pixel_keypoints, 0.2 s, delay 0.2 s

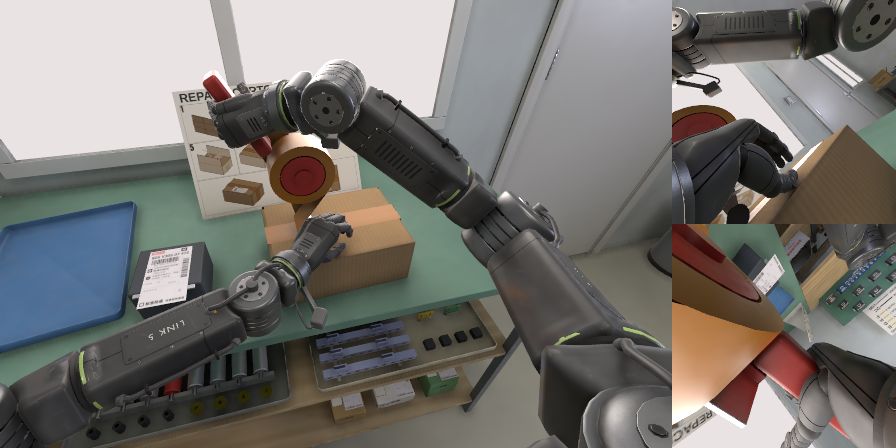R -170 -164 506, -57 -45 69, -75 63 -21, 17, tips -15 -5 98, 18 24 66, 4 25 66, -7 23 65, -16 27 67. L 13 28 580, 44 3 90, -35 93 14, 11, tips 13 -29 103, 18 -52 105, 3 -53 105, -11 -53 102, -23 -55 92. Base. Head -26 41. Camera 1346, 0 -75 -66

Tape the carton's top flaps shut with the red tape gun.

R389391503369351499357363505t501504502i500500498m500501496r500499494l503497492 L471528518499549518511502511t495531501i500500500m500500500r500500500l501500500 B500500500
